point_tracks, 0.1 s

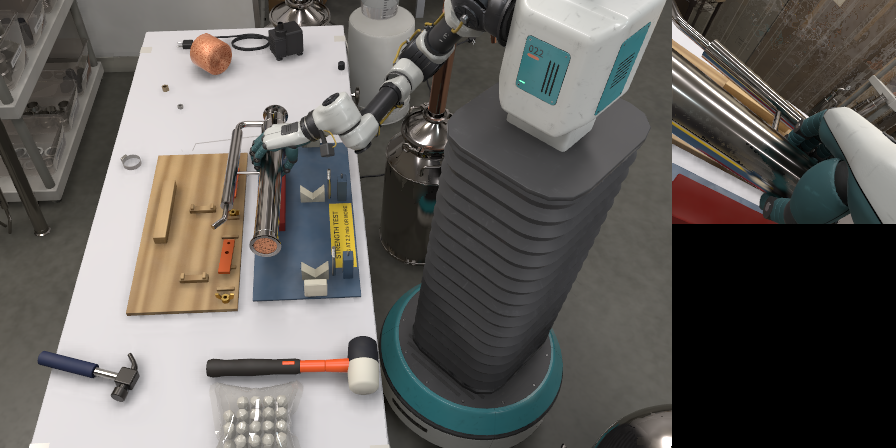R -151 -128 1421, -30 63 72, -95 -19 -23, 36, tips 17 23 124, 21 73 125, 4 74 126, -13 77 121, -28 87 110. Base. Camera 1870, 0 -66 -76
0: (282.7, 130.2, 1.335)
1: (281.9, 170.6, 1.428)
2: (258.6, 165.5, 1.415)
3: (0.017, 0.023, 0.124)
4: (0.021, 0.073, 0.125)
5: (0.004, 0.074, 0.126)
6: (-0.013, 0.077, 0.121)
7: (-0.028, 0.087, 0.110)
base: (0.000, 0.000, 0.000)

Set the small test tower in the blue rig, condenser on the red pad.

0: (306.3, 127.6, 1.339)
1: (300.8, 167.3, 1.430)
2: (283.8, 163.5, 1.420)
3: (0.017, 0.049, 0.116)
4: (0.021, 0.058, 0.121)
5: (0.004, 0.066, 0.123)
6: (-0.012, 0.074, 0.121)
